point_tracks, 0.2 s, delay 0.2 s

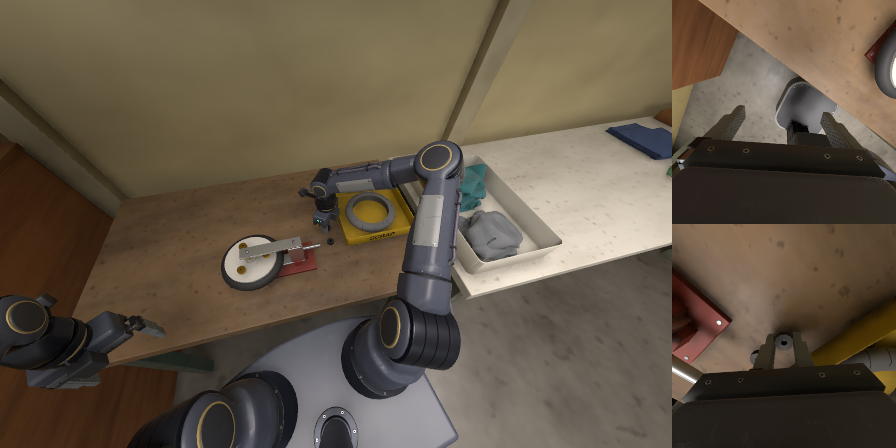R -34 11 842, 0 59 81, 38 -74 55, 24. L -419 261 449, 0 59 81, 73 -55 41, 110. Base. Camera 1508, 0 -59 -80
0: (324.8, 205.0, 0.746)
1: (323.5, 230.5, 0.830)
2: (328.3, 221.7, 0.854)
10: (69.0, 344.1, 0.352)
11: (160.1, 329.2, 0.476)
12: (88.1, 380.4, 0.423)
base: (0.000, 0.000, 0.000)

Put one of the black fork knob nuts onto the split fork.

0: (311.0, 195.7, 0.673)
1: (314.2, 222.2, 0.764)
2: (313.8, 217.6, 0.776)
10: (68.8, 344.2, 0.352)
11: (160.0, 329.2, 0.475)
12: (88.0, 380.5, 0.423)
